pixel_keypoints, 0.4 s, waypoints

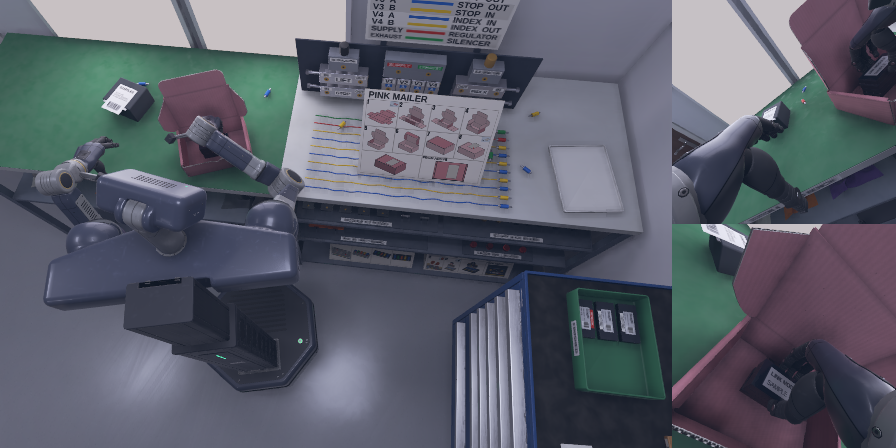R -431 -288 1448, 1 38 92, -26 -89 37, 41, tips 15 14 125, 21 71 126, 4 71 125, -12 70 122, -27 66 109. L -714 -196 1335, 4 13 99, -8 99 -12, 96, tips 14 12 123, 21 -106 124, 4 -106 125, -12 -107 122, -28 -103 103. Base. Camera 2140, -1 -38 -92

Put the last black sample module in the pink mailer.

R364343500376387499374362501t500496500i500504500m500504500r500504500l500504500 L253390500t500500500i500500500m500500500r500500500l500499499 B500500500
